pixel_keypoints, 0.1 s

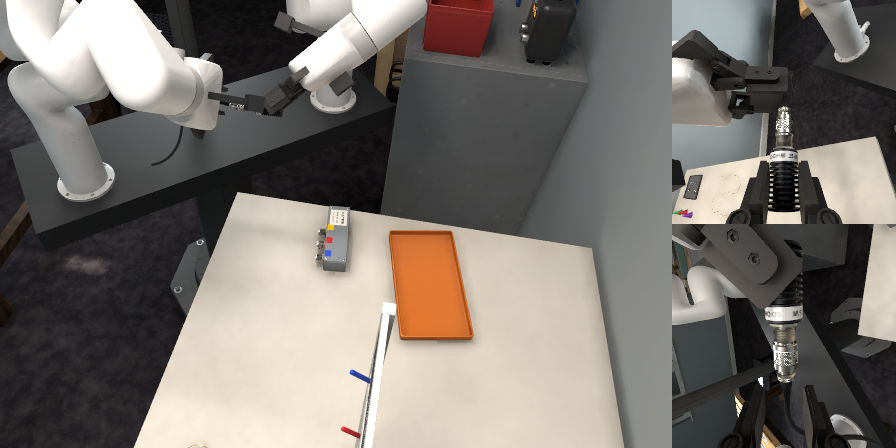R -204 -208 893, 11 -14 99, -16 98 15, 32. L -96 -211 904, -80 57 18, 10 -16 98, 24. Camera 856, 4 -64 -77

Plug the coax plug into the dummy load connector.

R349296499379289501376336498 L499246500444313487442311512
